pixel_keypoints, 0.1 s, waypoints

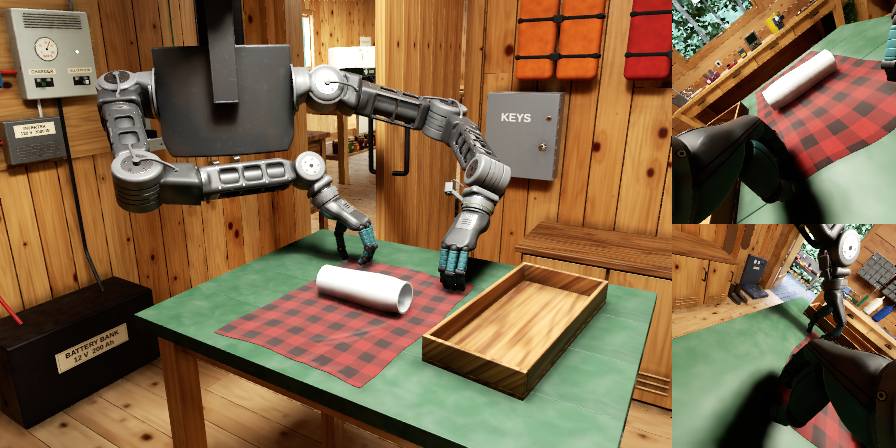R 44 72 1209, 4 95 30, 91 9 -40, 34, tips 15 23 124, 21 71 126, 4 71 125, -12 72 122. L 240 111 1068, 2 95 30, 59 -25 77, 33, tips 15 -22 124, 21 -70 126, 4 -71 125, -12 -72 122. Base. Camera 446, -3 -95 -30

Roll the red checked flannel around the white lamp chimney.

R516470502507543501529547501t500500501i500500499m500500500r500500500 L619498502622575504610590500t500500500i500499500m499499501r500500500 B500500500
